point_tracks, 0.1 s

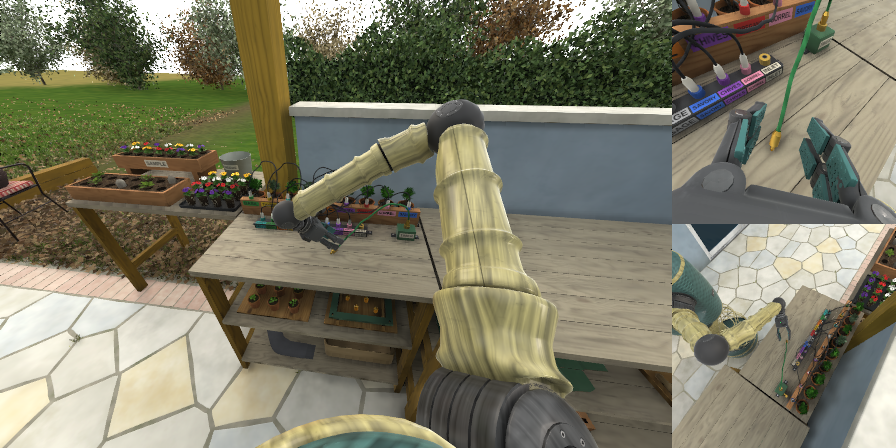R -11 53 843, 59 35 73, 47 58 -66, 56. Base. Head -36 35. Camera 616, 0 -82 -57
0: (310.6, 226.4, 0.756)
1: (327.4, 231.1, 0.868)
2: (336.7, 243.7, 0.818)
base: (0.000, 0.000, 0.000)
head: (-0.626, 0.610)

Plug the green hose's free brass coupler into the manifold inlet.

0: (308.7, 225.6, 0.774)
1: (325.7, 233.8, 0.883)
2: (332.9, 246.5, 0.828)
